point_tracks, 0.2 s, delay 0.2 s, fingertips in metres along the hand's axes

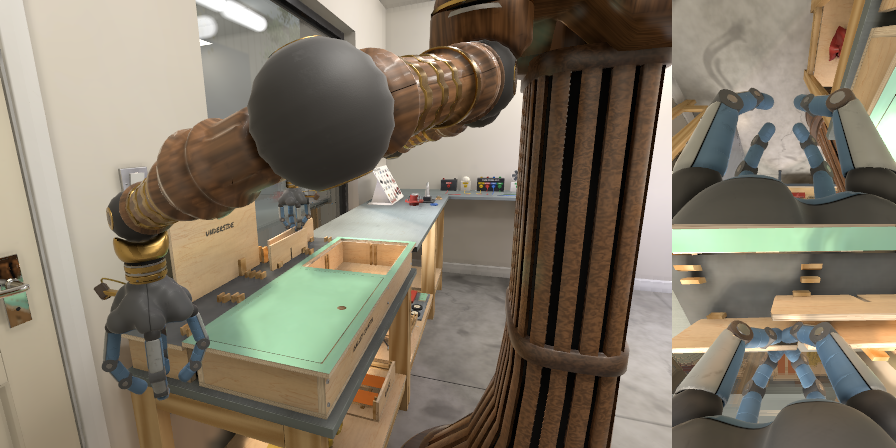R -176 21 1590, 3 98 22, -92 12 -37, 8, tips 0 -15 175, 11 -4 174, -2 13 175, -13 3 175. L -295 261 625, 3 98 22, -41 -19 89, 47, tips 0 33 179, 34 0 179, 0 -33 179, -34 0 179. Base. Camera 452, -3 -98 -22
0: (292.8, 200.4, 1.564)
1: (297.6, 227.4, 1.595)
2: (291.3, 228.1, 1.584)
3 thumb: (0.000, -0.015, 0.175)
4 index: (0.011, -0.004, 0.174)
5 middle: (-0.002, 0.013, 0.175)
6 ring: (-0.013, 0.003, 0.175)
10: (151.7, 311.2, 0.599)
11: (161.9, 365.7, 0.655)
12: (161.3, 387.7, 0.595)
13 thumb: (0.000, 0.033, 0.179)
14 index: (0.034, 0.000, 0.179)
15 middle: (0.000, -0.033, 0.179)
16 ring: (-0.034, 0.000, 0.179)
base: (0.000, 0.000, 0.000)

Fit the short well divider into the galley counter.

0: (292.8, 181.2, 1.545)
1: (296.7, 209.0, 1.574)
2: (292.2, 209.4, 1.567)
3 thumb: (-0.001, 0.012, 0.155)
4 index: (-0.021, 0.010, 0.148)
5 middle: (0.004, -0.025, 0.144)
6 ring: (0.024, -0.009, 0.144)
10: (151.8, 311.2, 0.598)
11: (161.9, 365.7, 0.654)
12: (161.3, 387.7, 0.595)
14 index: (0.033, 0.000, 0.179)
16 ring: (-0.033, 0.000, 0.178)
